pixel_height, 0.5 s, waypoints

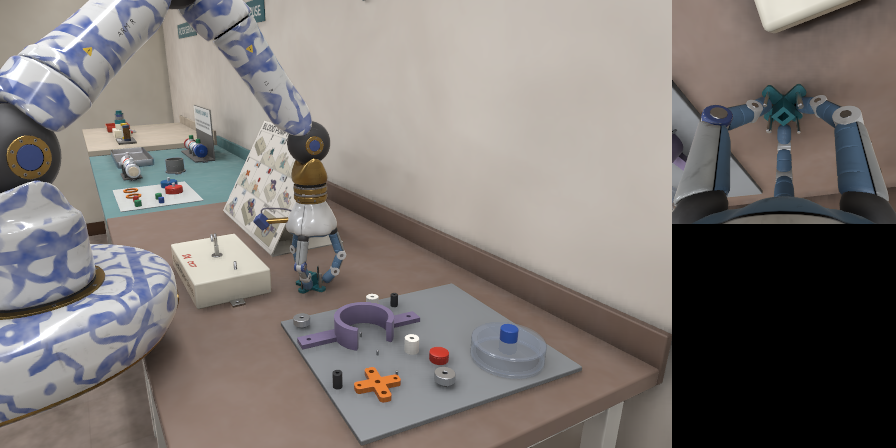R -50 390 866, 0 100 0, 34 0 94, 34, tips 0 -25 146, 22 13 146, -21 13 146. Base. Camera 411, -1 31 95, 100 2 0

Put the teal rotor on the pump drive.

R312275021500500500488t500507500i494496500m506496500 B501500500
